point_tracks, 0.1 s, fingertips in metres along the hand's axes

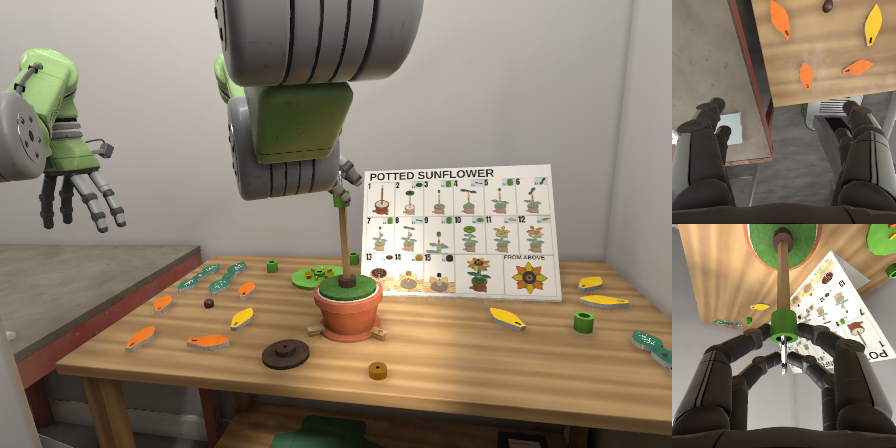R 20 -66 725, 67 65 37, -29 -22 93, 23, tips 18 -19 147, 18 20 146, -18 10 144, -18 -10 144. L -469 -5 745, 7 96 26, 92 4 -40, 126, tips 18 74 147, 18 -74 147, -18 -74 147, -18 74 147. Base. Camera 402, -7 -96 -26
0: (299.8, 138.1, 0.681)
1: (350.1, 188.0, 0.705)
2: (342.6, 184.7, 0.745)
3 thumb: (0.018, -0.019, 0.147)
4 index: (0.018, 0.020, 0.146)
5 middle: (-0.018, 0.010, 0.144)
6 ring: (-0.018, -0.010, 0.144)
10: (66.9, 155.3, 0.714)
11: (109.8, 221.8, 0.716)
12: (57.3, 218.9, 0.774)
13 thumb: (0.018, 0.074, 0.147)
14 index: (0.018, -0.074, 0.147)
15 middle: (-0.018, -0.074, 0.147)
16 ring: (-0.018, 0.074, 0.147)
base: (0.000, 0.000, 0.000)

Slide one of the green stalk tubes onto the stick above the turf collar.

0: (302.3, 164.7, 0.692)
1: (350.3, 212.1, 0.723)
2: (345.3, 209.0, 0.750)
3 thumb: (0.018, -0.016, 0.146)
4 index: (0.018, 0.016, 0.145)
5 middle: (-0.018, 0.015, 0.145)
6 ring: (-0.018, -0.015, 0.145)
10: (67.1, 155.2, 0.714)
11: (110.0, 221.8, 0.716)
12: (57.4, 218.9, 0.774)
